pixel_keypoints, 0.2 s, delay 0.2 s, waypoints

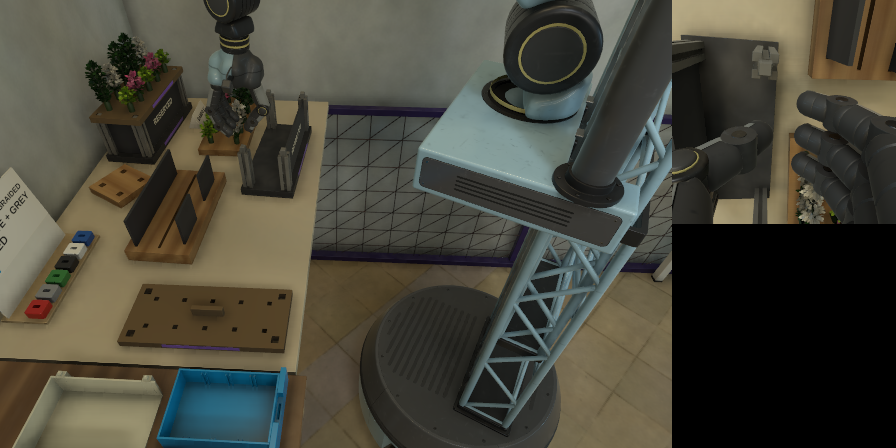R -225 -239 1034, -10 70 70, -99 -13 0, 18, tips 0 -22 175, 30 19 178, 0 19 178, -30 19 178. Base. Camera 1521, 0 -71 -70

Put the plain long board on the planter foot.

R360302462374376465356371465t500500500i500501499m500500499r500500499 B500500500
